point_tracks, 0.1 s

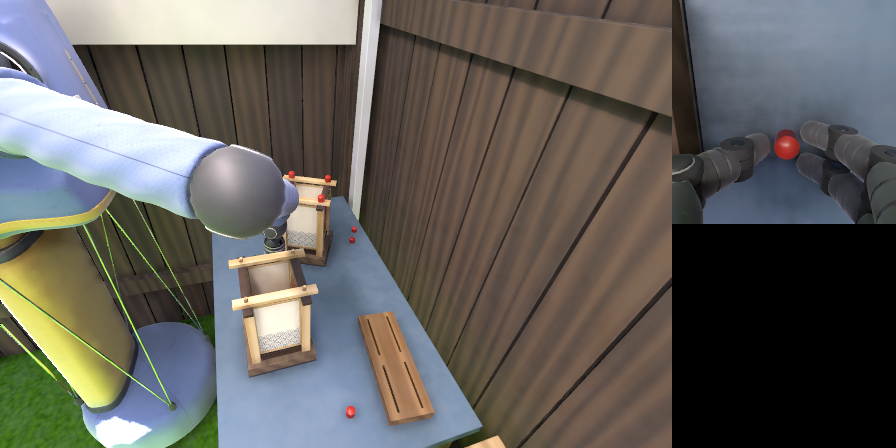R -186 212 1076, -5 79 61, -23 -60 76, 24, tips 0 -24 177, 15 24 179, -15 23 178. Base. Camera 1626, 5 -80 -60
0: (275.1, 261.9, 1.003)
1: (277.9, 294.0, 1.059)
2: (276.5, 283.7, 1.093)
3: (0.000, -0.024, 0.177)
4: (0.015, 0.024, 0.179)
5: (-0.015, 0.023, 0.178)
base: (0.000, 0.000, 0.000)

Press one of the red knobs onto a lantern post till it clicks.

0: (275.0, 261.9, 1.003)
1: (277.7, 292.8, 1.063)
2: (276.6, 284.8, 1.089)
3: (0.000, -0.018, 0.177)
4: (0.015, 0.018, 0.179)
5: (-0.015, 0.018, 0.178)
